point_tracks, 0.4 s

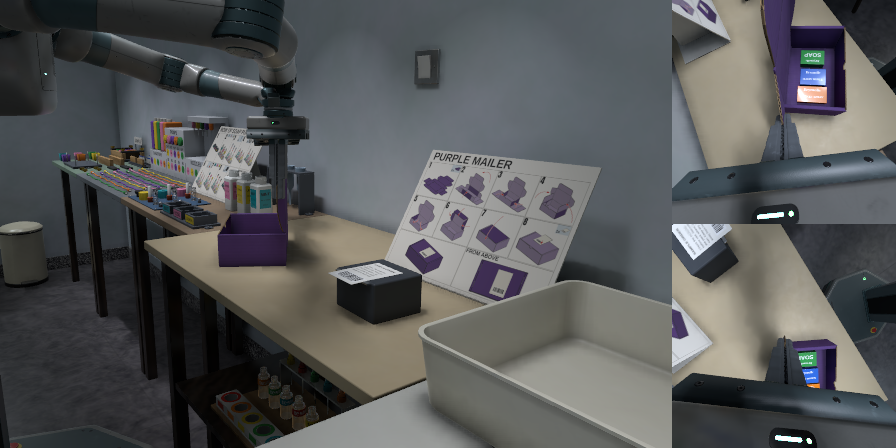R -127 -67 1223, -1 99 13, -99 -3 15, 2. L -149 -118 1549, 13 96 -25, -96 7 -27, 2. Base. Camera 386, 0 -98 -22
0: (277.3, 137.2, 1.208)
1: (282.3, 192.5, 1.222)
2: (272.6, 192.3, 1.225)
10: (276.7, 140.7, 1.578)
11: (277.5, 180.7, 1.546)
12: (285.3, 180.3, 1.552)
base: (0.000, 0.000, 0.000)

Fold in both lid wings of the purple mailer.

0: (271.9, 136.9, 1.214)
1: (273.4, 192.2, 1.226)
2: (266.1, 191.3, 1.236)
10: (262.0, 141.6, 1.559)
11: (270.4, 181.8, 1.533)
12: (276.6, 181.1, 1.545)
